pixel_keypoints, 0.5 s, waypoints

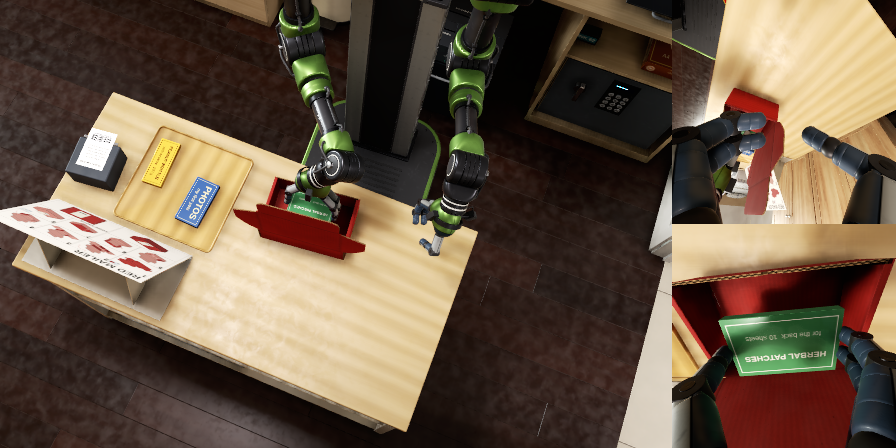R -64 -46 1772, -6 47 88, 96 27 -8, 113, tips 0 -66 146, 12 65 147, -12 65 147. L 202 21 1638, -40 33 85, 10 94 -32, 35, tips 0 26 130, 12 -25 130, -12 -25 130. Base. Camera 2548, 1 -32 -95

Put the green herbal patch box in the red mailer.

R475454526454476526496494526t500517503i500484502m500485503 L608486500583530499580494501t500501499i500500500m500500500 B500500500
